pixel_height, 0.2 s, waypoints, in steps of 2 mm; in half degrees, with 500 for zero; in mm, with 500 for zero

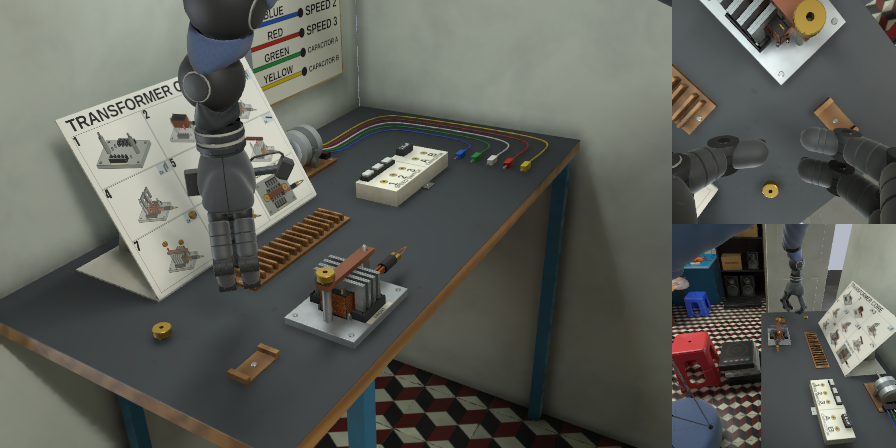R -151 475 788, 1 100 0, 16 0 -99, 26, tips 0 -25 158, 15 24 160, -15 23 160. Camera 1390, -2 46 89, 100 5 0

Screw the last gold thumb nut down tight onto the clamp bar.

R193275457500422501501t500500500i500501500m500500500
